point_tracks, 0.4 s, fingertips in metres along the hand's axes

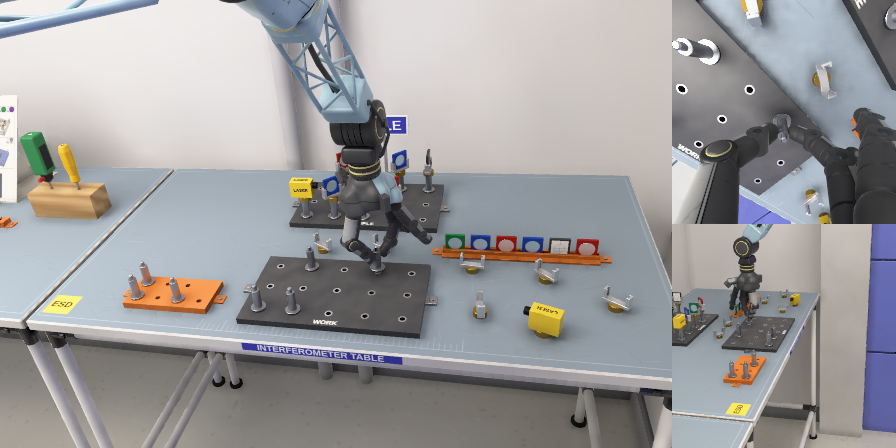R 81 52 1197, 15 83 54, 85 -38 35, 10, tips 0 -19 175, 30 99 175, 0 15 177, -30 101 174. Base. Camera 737, -10 -85 -52
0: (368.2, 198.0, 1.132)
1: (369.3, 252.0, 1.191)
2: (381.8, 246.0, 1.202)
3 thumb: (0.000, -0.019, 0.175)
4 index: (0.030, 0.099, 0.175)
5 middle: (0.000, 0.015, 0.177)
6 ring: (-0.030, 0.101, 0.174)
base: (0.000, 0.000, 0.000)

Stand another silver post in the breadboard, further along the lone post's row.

0: (368.1, 199.6, 1.134)
1: (371.3, 252.5, 1.194)
2: (379.6, 248.5, 1.202)
3 thumb: (0.000, -0.008, 0.171)
5 middle: (0.000, -0.001, 0.171)
6 ring: (-0.030, 0.107, 0.171)
